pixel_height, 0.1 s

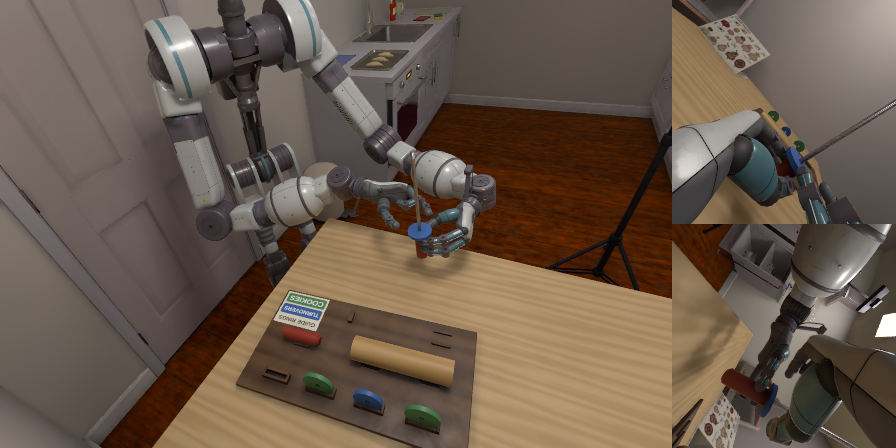R 133 617 741, 30 2 -95, 95 -12 30, 49, tips 21 10 153, 21 106 155, 9 54 92. L 161 656 698, -97 15 -20, -20 -1 98, 23, tips 21 -36 153, 30 -79 155, 5 -80 155. Base. Camera 773, -7 64 77, 99 11 0

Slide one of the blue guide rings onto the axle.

R406210160500500500501t500500500i500500500m500500500 L423237117500500500485t505463485i499523491m501513495 B500500500
